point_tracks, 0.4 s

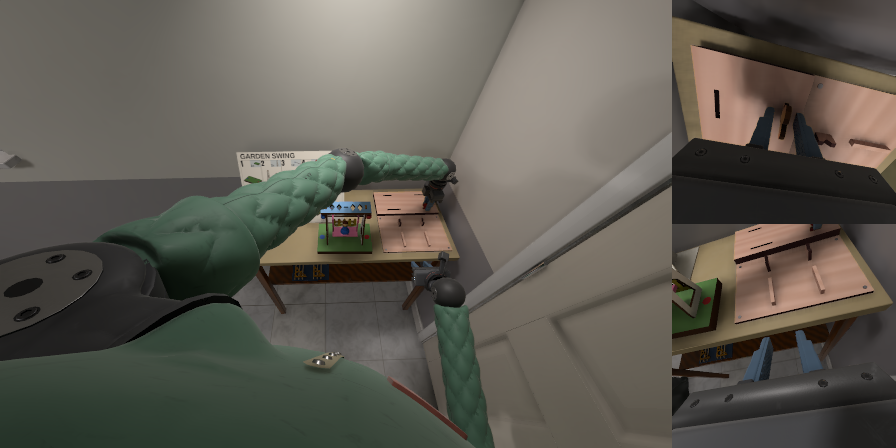R 312 153 837, -2 -21 98, 100 -2 1, 33. L 428 -87 1053, 0 61 79, 3 79 -61, 28. Base. Head 23 52. Camera 818, 0 -61 -79
0: (432.8, 278.4, 0.720)
1: (411.4, 264.0, 0.837)
2: (425.6, 263.6, 0.838)
10: (434.9, 185.4, 0.959)
11: (427.4, 208.3, 1.039)
12: (424.5, 200.7, 1.068)
base: (0.000, 0.000, 0.000)
head: (0.406, 0.903)

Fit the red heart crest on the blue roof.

0: (432.8, 278.4, 0.720)
1: (411.4, 264.0, 0.837)
2: (425.6, 263.6, 0.837)
10: (435.1, 185.5, 0.959)
11: (426.7, 206.1, 1.047)
12: (425.5, 203.0, 1.060)
head: (0.404, 0.902)
